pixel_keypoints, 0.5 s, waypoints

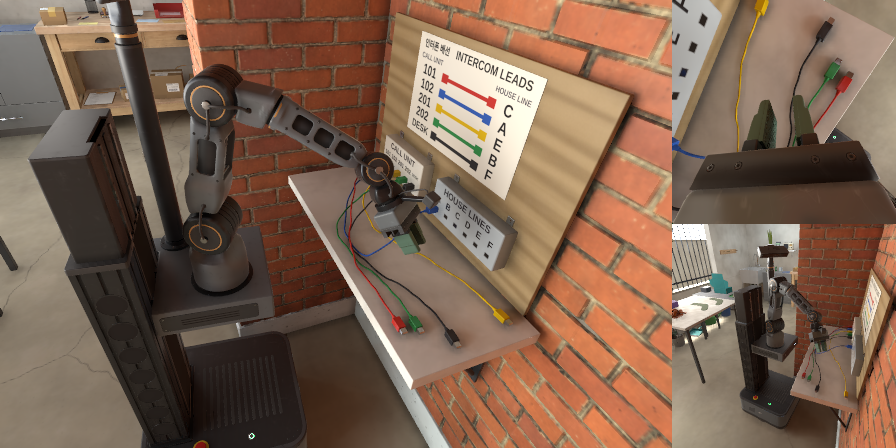R 169 43 869, 48 84 26, -50 50 -71, 24. Base. Camera 679, 5 -80 -59

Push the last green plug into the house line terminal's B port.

R559506492581582459565592473 B500500500
